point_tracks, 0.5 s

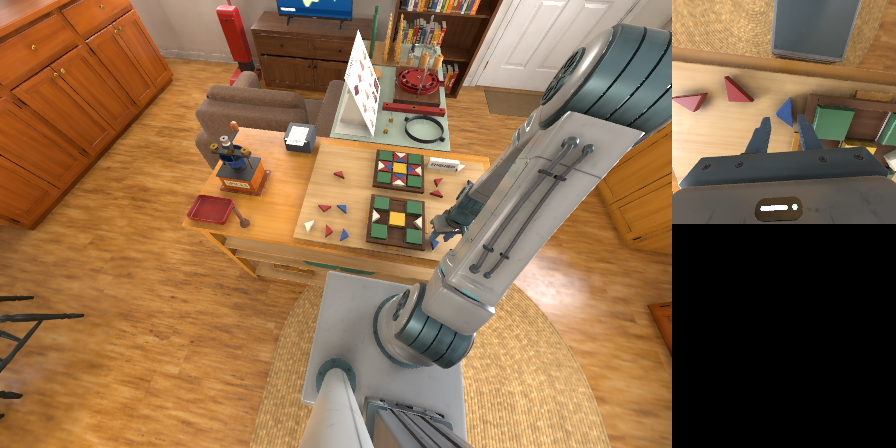R 355 48 771, -1 49 87, -100 2 -2, 38. Base. Camera 757, 0 -48 -88
0: (454.9, 219.5, 0.666)
1: (446.6, 236.9, 0.771)
2: (430.0, 237.2, 0.770)
base: (0.000, 0.000, 0.000)

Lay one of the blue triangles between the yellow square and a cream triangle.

0: (452.6, 222.2, 0.679)
1: (444.8, 238.9, 0.784)
2: (428.5, 239.2, 0.783)
